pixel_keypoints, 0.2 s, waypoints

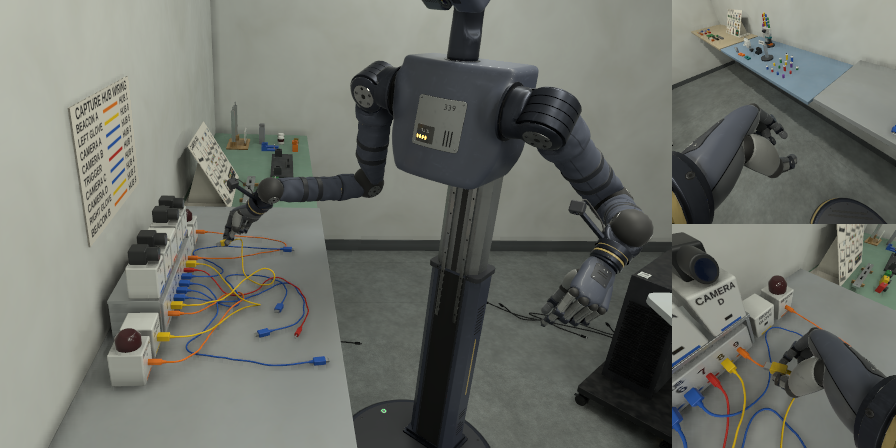R -322 47 1576, -44 89 8, -41 -28 87, 1, tips 17 34 124, 16 60 125, 5 40 64, -9 38 59, -21 38 54. L 396 170 1002, -53 69 50, 36 -35 86, 17, tips 15 -24 124, 15 -69 126, 6 -43 74, -9 -40 66, -21 -39 60. Base. Camera 776, 5 -92 -40

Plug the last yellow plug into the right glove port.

R407472511387522519386520515t501516494i503484494m500500500r500500500l500500500 L758572500709625502709642498t500500500i500500500m500500500r500500500l500500499 B500500500
